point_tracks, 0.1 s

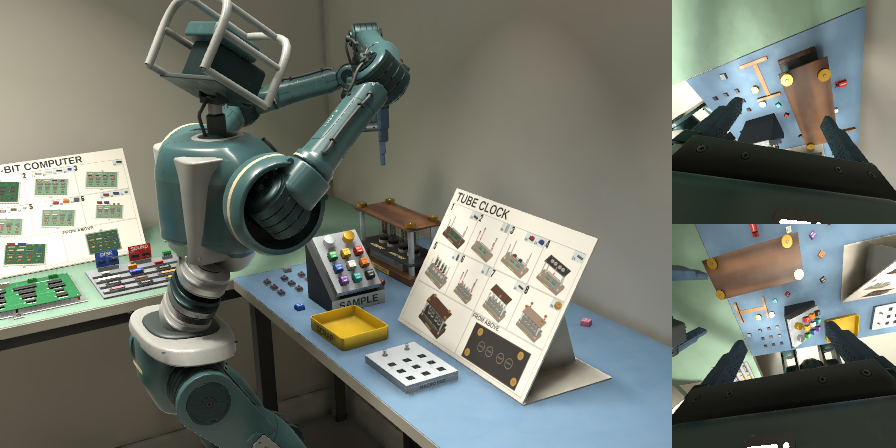R 75 -204 1919, 5 96 28, 47 23 -85, 110. L 54 -153 2111, 7 98 17, 99 -5 -11, 110. Base. Camera 1512, -5 -96 -28
0: (366.2, 77.5, 1.885)
1: (354.3, 127.7, 1.974)
2: (383.6, 135.6, 1.863)
10: (353.6, 111.7, 2.090)
11: (383.5, 159.2, 2.103)
12: (330.8, 162.5, 2.118)
base: (0.000, 0.000, 0.000)

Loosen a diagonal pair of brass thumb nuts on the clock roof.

0: (366.3, 77.5, 1.885)
1: (354.4, 127.7, 1.974)
2: (383.6, 135.7, 1.863)
10: (355.9, 111.0, 2.088)
11: (384.6, 159.3, 2.102)
12: (332.7, 160.4, 2.130)
